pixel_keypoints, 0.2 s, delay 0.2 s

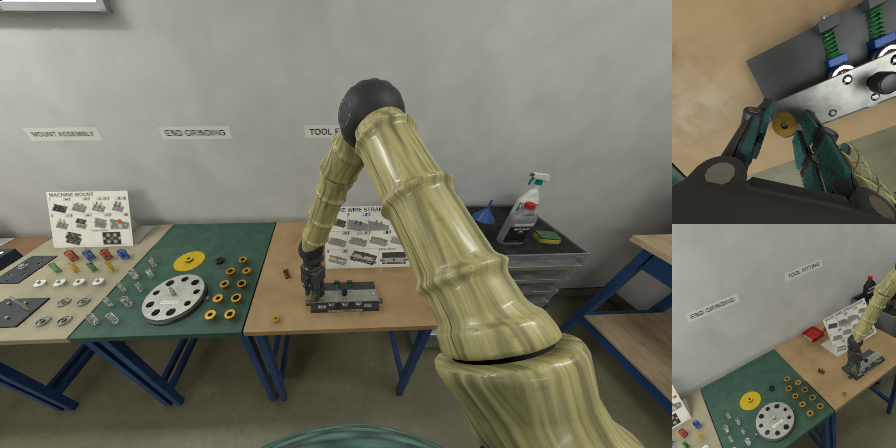R -85 273 899, 0 81 58, 79 36 -50, 37. Base. Head -17 36. Camera 1699, 0 -81 -58

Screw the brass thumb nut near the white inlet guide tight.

R476569500471601480485598521 E501500
